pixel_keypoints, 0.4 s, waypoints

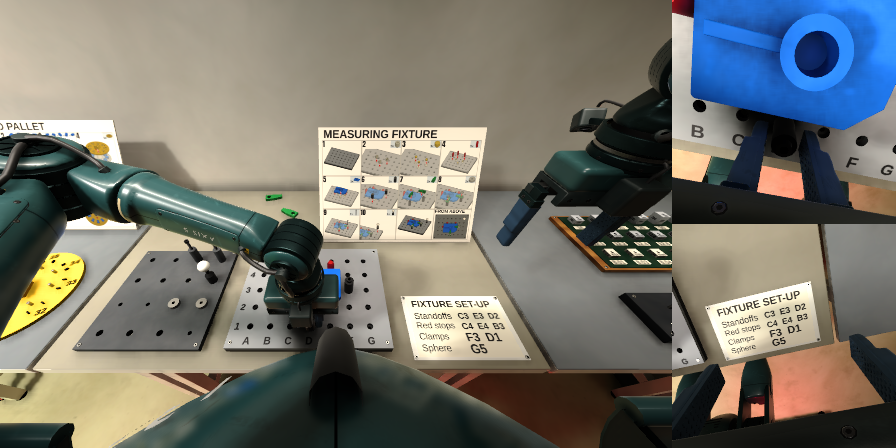R 306 17 323, 0 72 70, 100 0 0, 110. L -52 182 425, 0 72 69, 100 0 0, 29. Base. Head 0 44. Camera 479, 0 -72 -69

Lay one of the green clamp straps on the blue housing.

R783402500 L461570441483625455456625455
